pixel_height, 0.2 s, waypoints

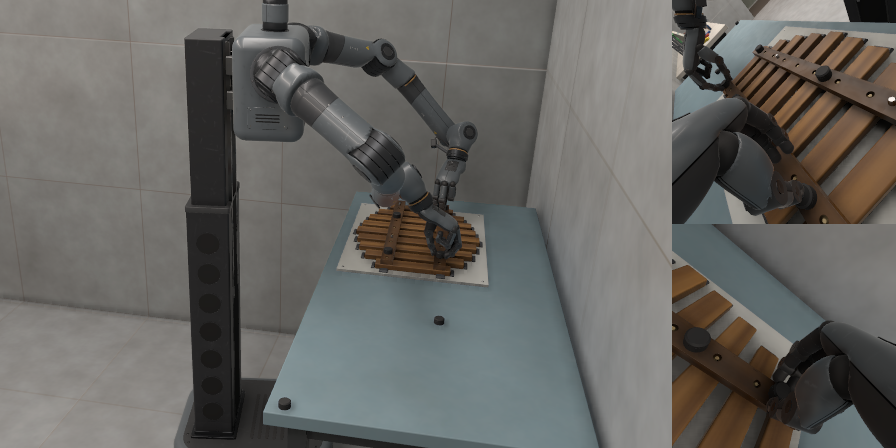R 304 757 1691, 0 100 0, 99 0 -17, 16, tips 17 31 123, 25 63 124, 6 63 124, -14 43 56. L 354 748 2027, 1 100 2, 41 -2 91, 31, tips 17 -23 123, 26 -70 124, 6 -70 124, -13 -40 67. Base. Camera 814, 2 38 93, 100 -4 0

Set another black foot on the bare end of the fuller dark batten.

R440251056500500500503t500498500i500501500m500502500r500499501 L440206053497500502504t497504501i500500500m500500500r500500500 B500500500
